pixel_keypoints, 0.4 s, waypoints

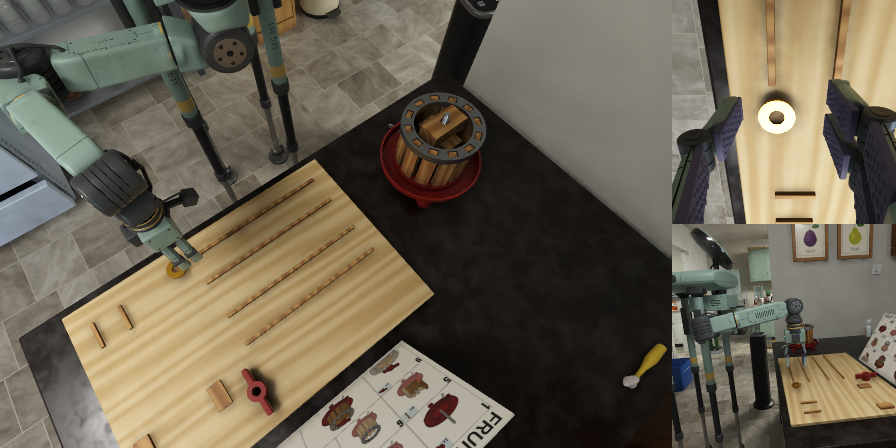R -309 44 724, 0 40 91, 61 73 -32, 60. Base. Camera 1551, 0 -41 -91

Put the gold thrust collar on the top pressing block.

R302522541323532534341576535 B499500500
